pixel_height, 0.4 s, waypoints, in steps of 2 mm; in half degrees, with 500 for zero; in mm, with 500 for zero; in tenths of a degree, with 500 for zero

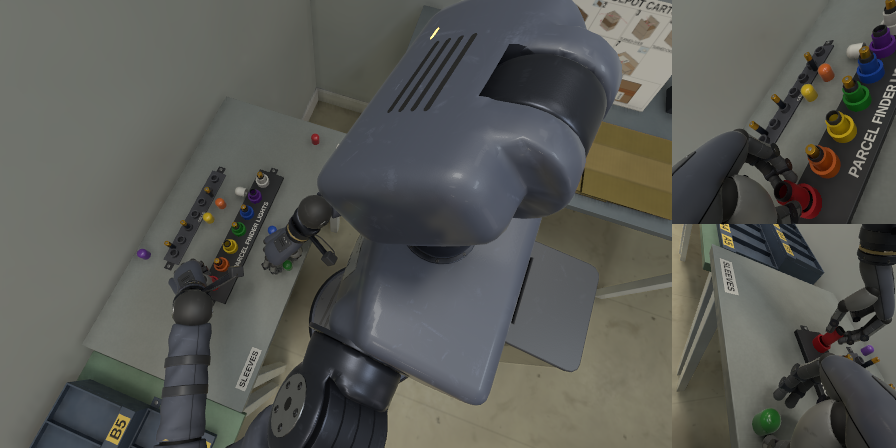R -127 872 207, 0 100 0, -87 0 -49, 36, tips 15 21 124, 24 72 126, 6 73 125, -10 40 66, -21 39 59. L -322 851 155, 0 100 0, 63 0 -78, 15, tips 15 -32 123, 25 -62 125, 6 -63 125, -10 -42 56, -22 -42 51. Base. Camera 1777, 0 94 34, 100 0 0

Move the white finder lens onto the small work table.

R287263442500500500499t500500500i500500500m500500500r500500499l501499500 L208281455500500500485t503473489i497514495m500514494r500500500l501501500
